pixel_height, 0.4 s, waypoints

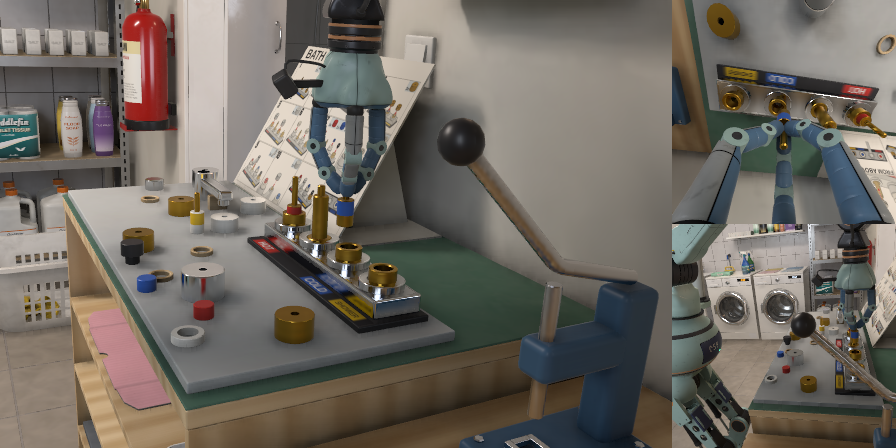R 22 186 804, 0 100 1, -10 -1 99, 2, tips 0 -9 146, 8 5 146, -8 5 146. Base. Camera 325, 1 28 96, 100 -5 0

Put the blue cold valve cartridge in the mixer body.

R351193128500499499498t500513493i484490489m516491490 B500500500
